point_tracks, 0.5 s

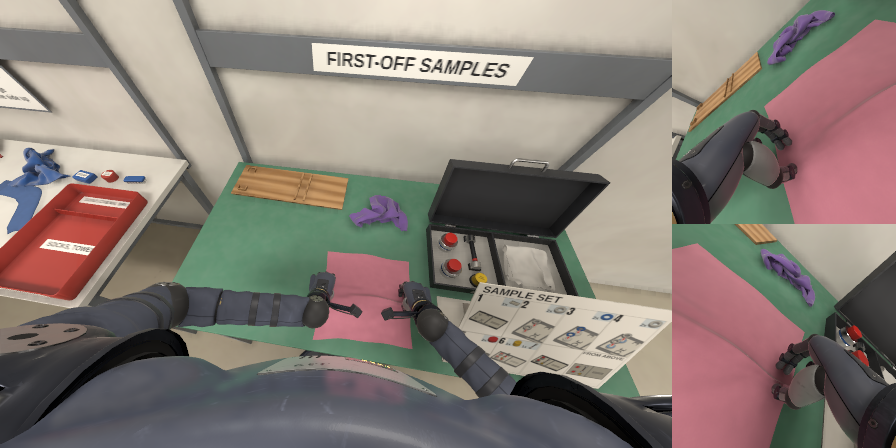R 223 252 755, 0 54 84, 12 -84 53, 21, tips 15 28 124, 24 65 125, 6 64 125, -10 40 66, -21 39 59. L -24 227 771, 1 53 85, -12 84 -52, 27, tips 14 -23 124, 23 -65 125, 6 -65 125, -10 -40 66, -22 -39 60. Base. Head 6 57. Camera 1636, 0 -54 -84
0: (413.3, 288.6, 0.654)
1: (402.9, 305.8, 0.744)
2: (402.4, 293.0, 0.766)
3: (0.015, 0.028, 0.124)
4: (0.024, 0.065, 0.125)
5: (0.006, 0.064, 0.125)
6: (-0.010, 0.040, 0.066)
7: (-0.021, 0.039, 0.059)
10: (326.6, 279.1, 0.669)
11: (326.9, 297.6, 0.759)
12: (328.8, 283.5, 0.784)
13: (0.014, -0.023, 0.124)
14: (0.023, -0.065, 0.125)
15: (0.006, -0.065, 0.125)
16: (-0.010, -0.040, 0.066)
17: (-0.022, -0.039, 0.060)
base: (0.000, 0.000, 0.000)
head: (0.100, 0.999)

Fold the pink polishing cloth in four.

0: (413.3, 289.0, 0.656)
1: (402.9, 303.5, 0.751)
2: (402.6, 295.7, 0.764)
3: (0.015, 0.036, 0.124)
4: (0.024, 0.055, 0.125)
5: (0.006, 0.055, 0.125)
6: (-0.010, 0.041, 0.066)
7: (-0.022, 0.039, 0.059)
10: (326.3, 279.4, 0.673)
11: (327.0, 295.2, 0.767)
12: (328.3, 285.8, 0.783)
13: (0.015, -0.030, 0.124)
14: (0.024, -0.055, 0.125)
15: (0.006, -0.056, 0.125)
head: (0.102, 0.998)
